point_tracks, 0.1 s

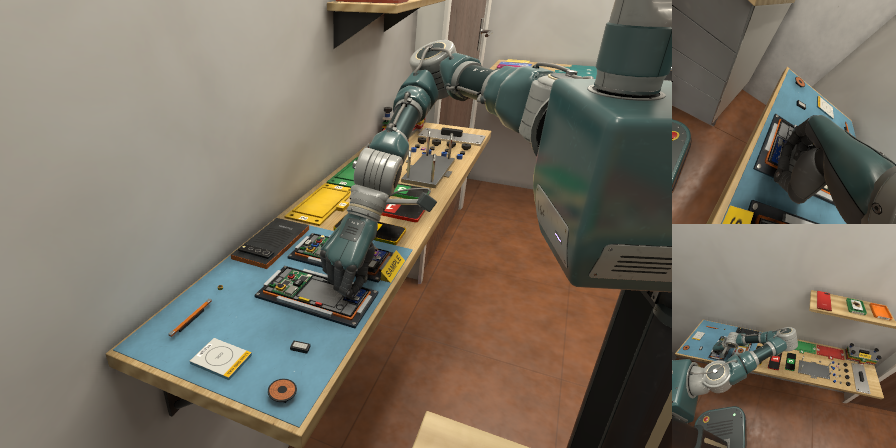R 30 124 853, -2 88 47, -51 40 -76, 0, tips 18 39 104, 20 49 105, 6 44 68, -10 40 60, -21 40 55. Base. Camera 1325, 0 -88 -48
0: (354.5, 234.4, 0.796)
1: (354.6, 290.6, 0.860)
2: (349.1, 296.4, 0.845)
3: (0.018, 0.039, 0.104)
4: (0.020, 0.049, 0.105)
5: (0.006, 0.044, 0.068)
6: (-0.010, 0.040, 0.060)
7: (-0.021, 0.040, 0.055)
base: (0.000, 0.000, 0.000)

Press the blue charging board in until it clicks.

0: (355.4, 244.7, 0.806)
1: (356.2, 298.8, 0.872)
2: (350.7, 304.9, 0.857)
3: (0.022, 0.064, 0.087)
4: (0.025, 0.029, 0.089)
5: (0.006, 0.044, 0.066)
6: (-0.010, 0.041, 0.057)
7: (-0.021, 0.041, 0.053)
